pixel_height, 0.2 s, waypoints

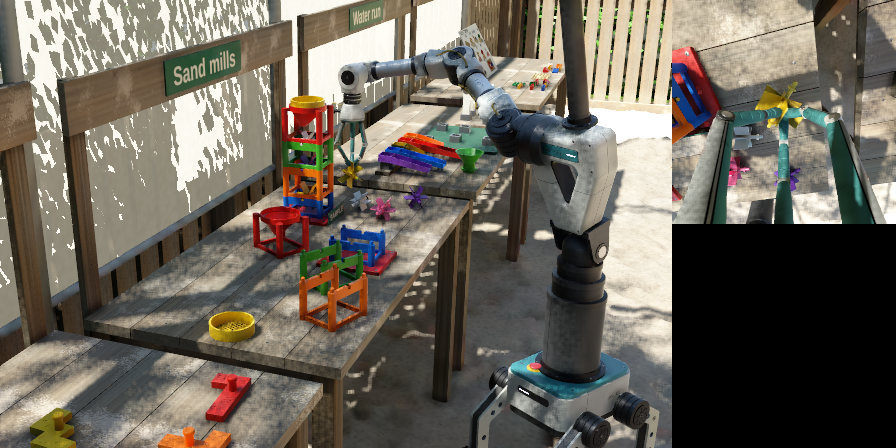R 54 790 2774, 0 100 0, 89 0 45, 0, tips 0 -9 198, 4 2 199, -4 2 199. Base. Camera 903, 0 34 94, 100 0 0

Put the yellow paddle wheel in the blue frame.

R353146176500505500513t500514495i482490491m519490490 B500500500
